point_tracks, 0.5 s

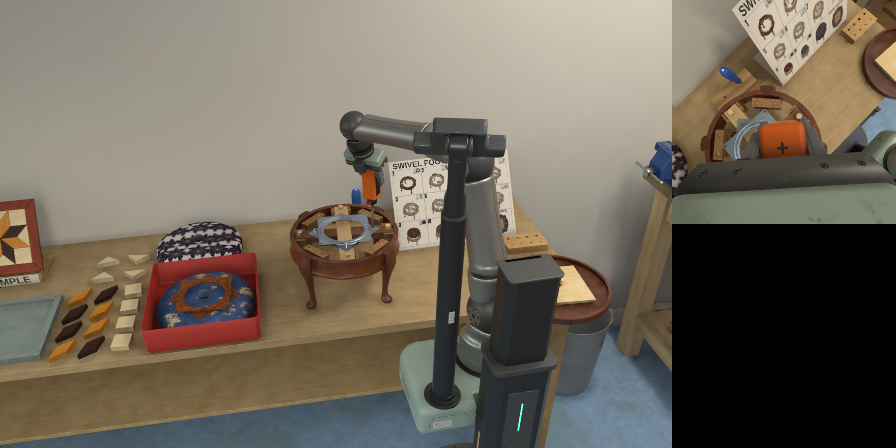R 108 -132 1817, 27 57 77, 84 26 -48, 42. Base. Camera 1224, -5 -84 -53
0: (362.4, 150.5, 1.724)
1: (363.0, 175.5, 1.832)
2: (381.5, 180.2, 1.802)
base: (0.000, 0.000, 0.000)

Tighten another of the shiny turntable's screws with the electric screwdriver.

0: (363.7, 148.0, 1.719)
1: (364.2, 173.6, 1.825)
2: (380.3, 176.9, 1.802)
